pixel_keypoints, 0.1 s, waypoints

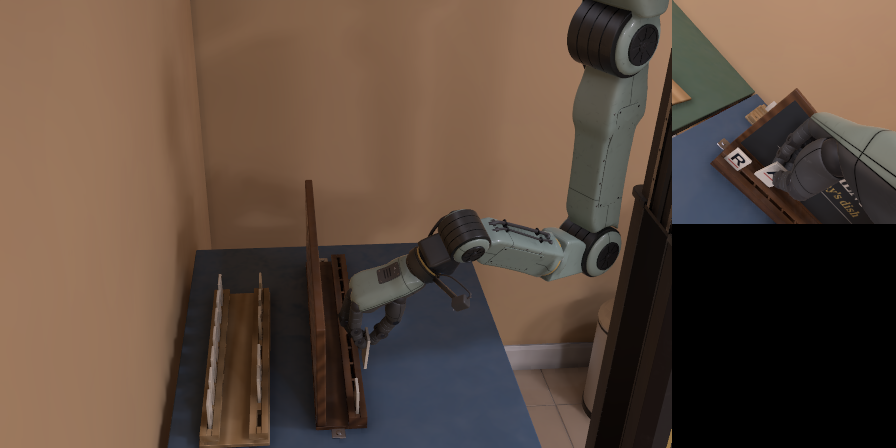R 54 198 1493, -16 75 64, -98 -5 -17, 1, tips 20 45 148, 30 65 150, 8 64 150, -13 51 68. Camera 1060, 0 -86 -50

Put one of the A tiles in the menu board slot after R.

R539609505530677506522678506t501509497i499495499m500495498r500499500
